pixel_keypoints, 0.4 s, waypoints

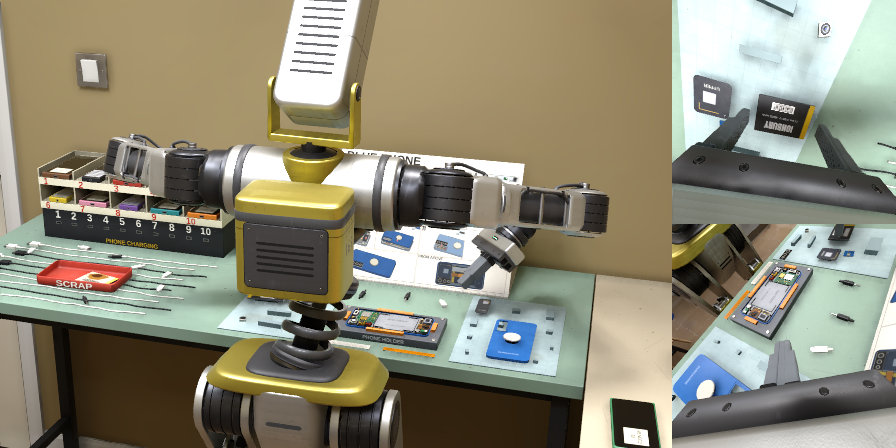R 267 119 2006, -71 70 -5, -38 -32 87, 0. L -146 127 2083, -1 94 34, -98 -8 20, 92. Base. Camera 871, 1 -94 -34

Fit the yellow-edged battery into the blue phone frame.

R668524500 L431518503 B500500500
